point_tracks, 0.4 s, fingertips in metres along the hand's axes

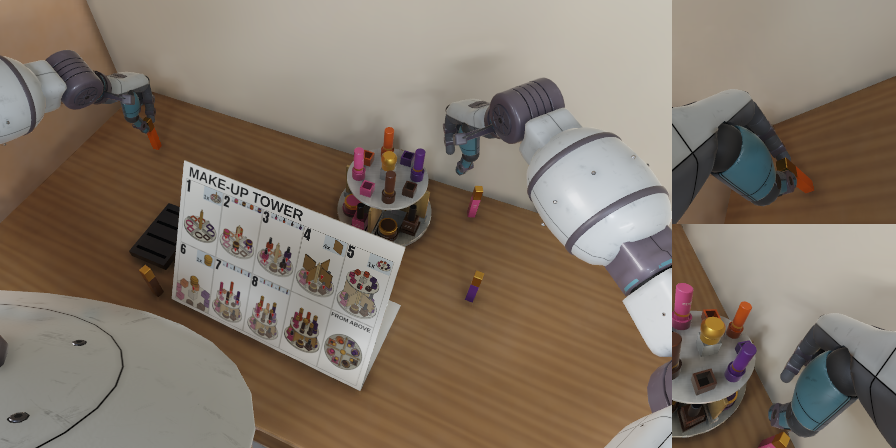R 239 -134 1016, 0 56 83, -23 -80 55, 18, tips 21 31 153, 23 85 155, 9 54 92. L -447 -243 1208, 3 55 84, -17 83 -53, 1, tips 21 -42 153, 24 -72 155, 9 -54 86. Base. Camera 923, -1 -60 -80
0: (468.5, 110.2, 0.917)
1: (459.2, 162.5, 1.005)
2: (452.1, 148.5, 1.026)
3 thumb: (0.021, 0.031, 0.153)
4 index: (0.023, 0.085, 0.155)
5 middle: (0.009, 0.054, 0.092)
10: (126.3, 80.4, 1.108)
11: (143.7, 123.3, 1.202)
12: (147.1, 116.8, 1.214)
13 thumb: (0.021, -0.042, 0.153)
14 index: (0.024, -0.072, 0.155)
15 middle: (0.009, -0.054, 0.086)
base: (0.000, 0.000, 0.000)

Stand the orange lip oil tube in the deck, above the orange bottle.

0: (490.8, 128.6, 0.942)
1: (477.2, 177.5, 1.031)
2: (475.7, 162.8, 1.052)
5 middle: (0.008, 0.055, 0.093)
10: (162.5, 74.8, 1.066)
11: (176.6, 119.8, 1.161)
12: (181.9, 114.2, 1.170)
13 thumb: (0.023, -0.056, 0.149)
14 index: (0.026, -0.059, 0.151)
15 middle: (0.009, -0.054, 0.081)
